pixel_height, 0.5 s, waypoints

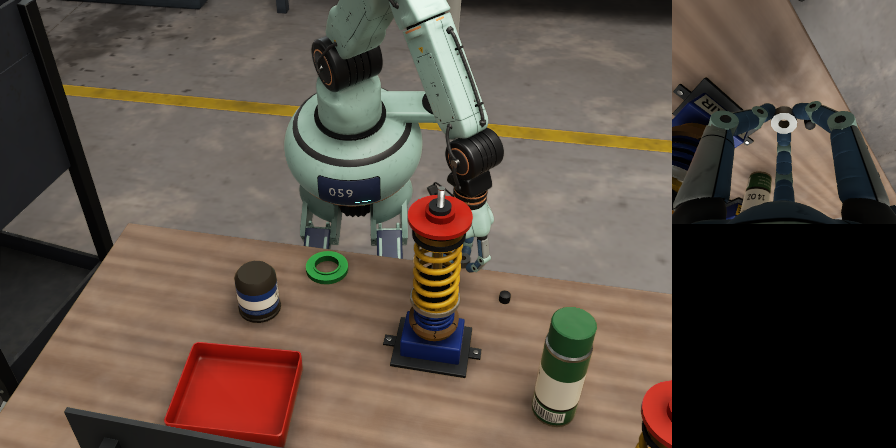R 201 1003 1050, -1 100 1, 99 1 15, 23, tips 0 -19 146, 17 10 146, -16 9 146. Base. Camera 1097, -3 65 76, 100 4 0

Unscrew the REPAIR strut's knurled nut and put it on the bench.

R460287017499521500485t500515492i482488489m517489490 B500500500
